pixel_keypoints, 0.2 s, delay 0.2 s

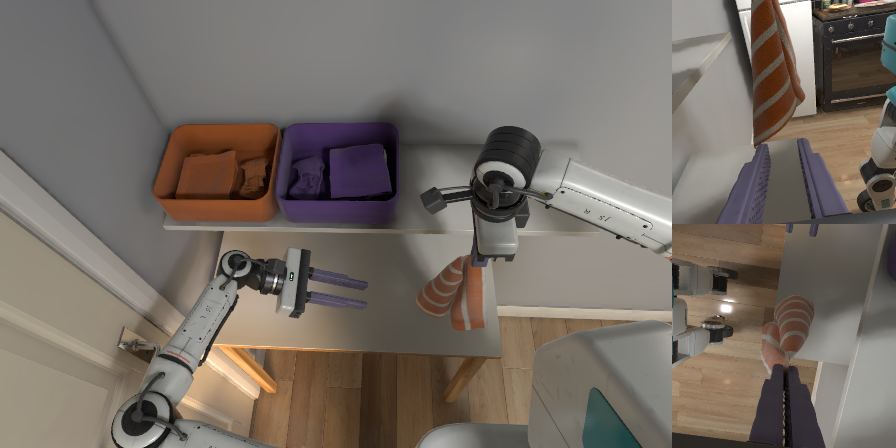R 236 55 749, 14 50 85, 6 -87 50, 3. L 50 146 931, 94 22 25, -7 86 -51, 31. Base. Camera 1923, -8 -51 -86

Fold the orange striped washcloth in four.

R647496511640562507638540510 L467588500 B500500500
